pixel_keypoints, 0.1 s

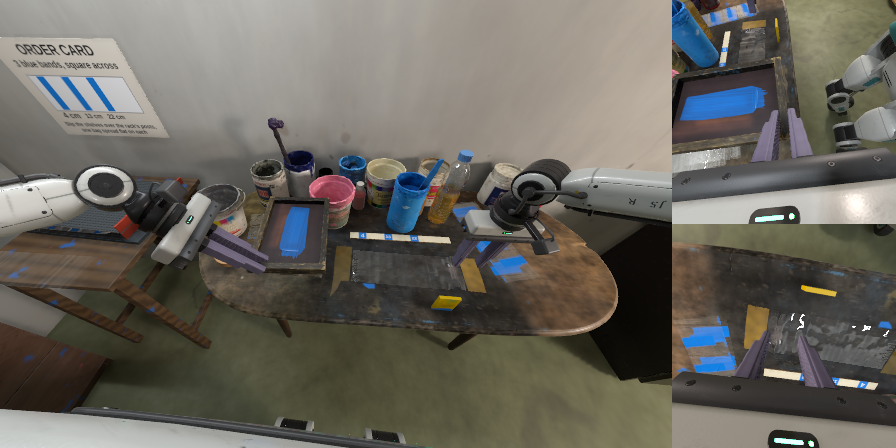R 336 94 568, 1 63 78, -100 -5 5, 46. L -160 82 467, 68 52 53, -2 73 -68, 14. Base. Head 6 47. Camera 591, 0 -68 -73

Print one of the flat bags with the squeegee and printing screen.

R656535420646573443609569445 L366515498422563510424551489 B500500500 E501500
